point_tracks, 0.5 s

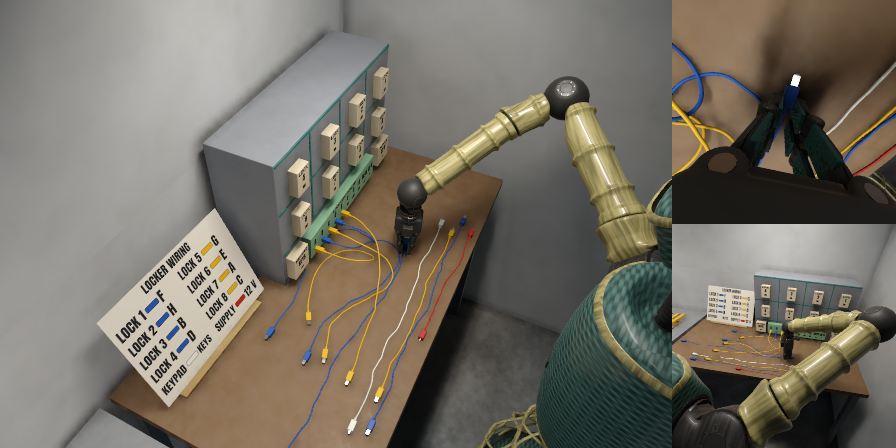R 221 66 1690, 1 67 74, 98 12 -13, 14. Base. Camera 1265, 0 -71 -71
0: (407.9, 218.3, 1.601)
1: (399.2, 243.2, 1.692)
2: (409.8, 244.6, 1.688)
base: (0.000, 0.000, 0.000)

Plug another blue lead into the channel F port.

0: (411.8, 205.7, 1.571)
1: (401.6, 232.1, 1.659)
2: (408.0, 232.5, 1.660)
